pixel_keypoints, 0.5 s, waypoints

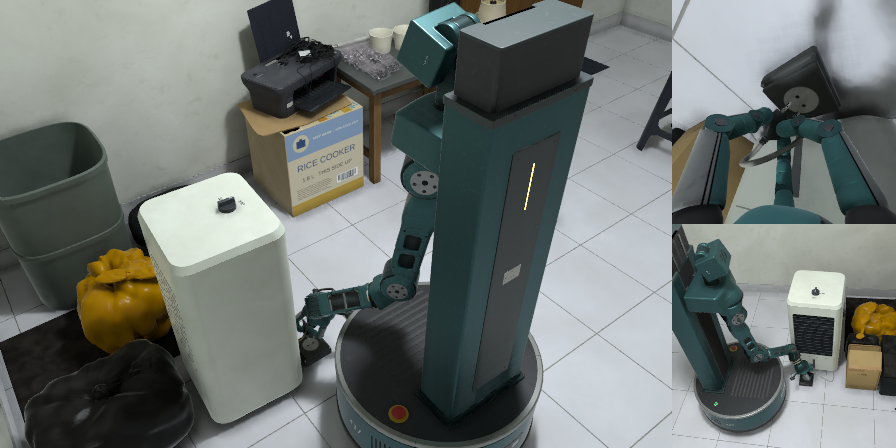R -80 324 1874, -28 62 73, -48 57 -67, 17, tips 0 -24 152, -1 0 141, -23 13 152. Camera 1525, -4 -77 -64

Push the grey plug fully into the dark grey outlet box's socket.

R486633498475656497471662502t500519491i500500499m528487484
